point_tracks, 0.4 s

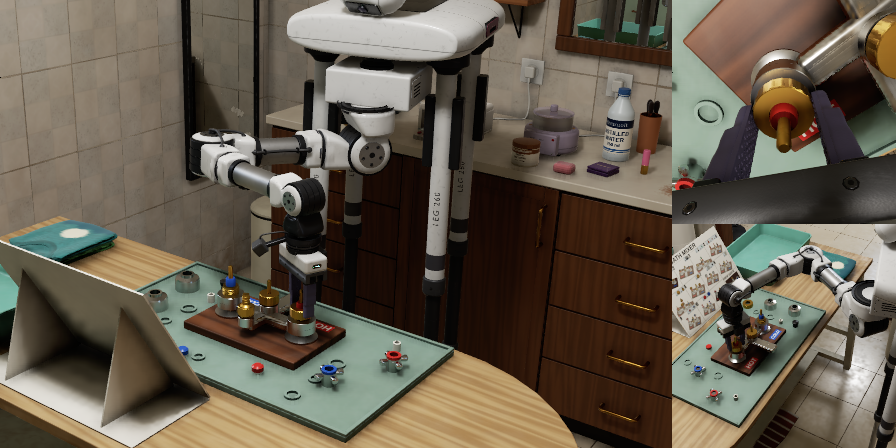R -66 159 1882, -3 93 37, -50 -33 80, 44. Base. Camera 935, 3 -93 -36
0: (301.9, 247.9, 1.838)
1: (308.9, 311.5, 1.857)
2: (293.5, 298.4, 1.908)
base: (0.000, 0.000, 0.000)

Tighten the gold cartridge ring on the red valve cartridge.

0: (301.2, 248.0, 1.838)
1: (295.2, 310.6, 1.859)
2: (305.8, 299.8, 1.904)
